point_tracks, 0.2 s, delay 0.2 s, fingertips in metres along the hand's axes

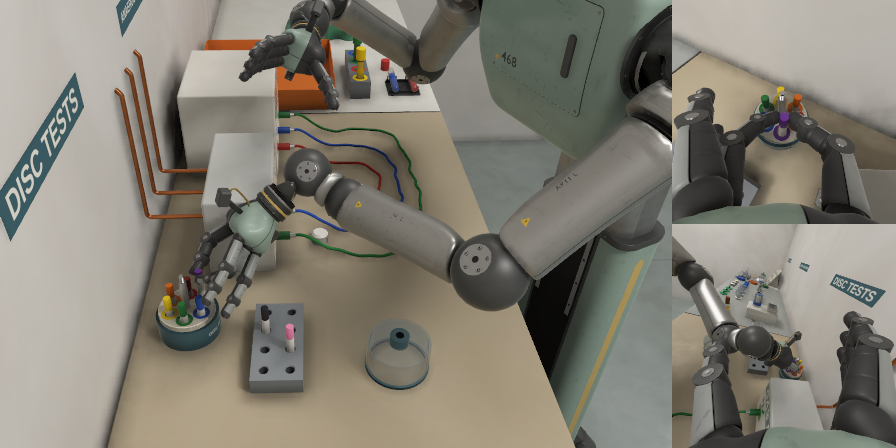R -72 -231 1024, -9 67 -74, -90 -38 -23, 126, tips 0 -75 145, 23 74 147, 0 74 147, -23 74 147. L -215 77 1001, -73 68 2, -48 -53 70, 6, tips 0 13 144, 23 -82 144, 0 -11 146, -23 -82 144. Base. Camera 790, 2 -79 -62
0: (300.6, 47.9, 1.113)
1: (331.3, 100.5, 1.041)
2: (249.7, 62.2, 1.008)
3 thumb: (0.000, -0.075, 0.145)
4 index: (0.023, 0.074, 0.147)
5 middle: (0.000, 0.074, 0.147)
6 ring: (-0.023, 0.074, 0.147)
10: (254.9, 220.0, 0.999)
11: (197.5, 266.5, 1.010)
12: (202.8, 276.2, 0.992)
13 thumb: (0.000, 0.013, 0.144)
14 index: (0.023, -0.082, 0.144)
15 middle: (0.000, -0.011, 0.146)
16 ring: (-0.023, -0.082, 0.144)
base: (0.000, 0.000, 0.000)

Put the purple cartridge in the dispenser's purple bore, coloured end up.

0: (300.6, 47.9, 1.113)
1: (331.3, 100.6, 1.041)
2: (249.7, 62.1, 1.007)
10: (255.8, 233.3, 1.016)
11: (199.4, 279.0, 1.027)
12: (204.5, 288.3, 1.009)
13 thumb: (0.000, 0.014, 0.144)
15 middle: (0.000, -0.012, 0.146)
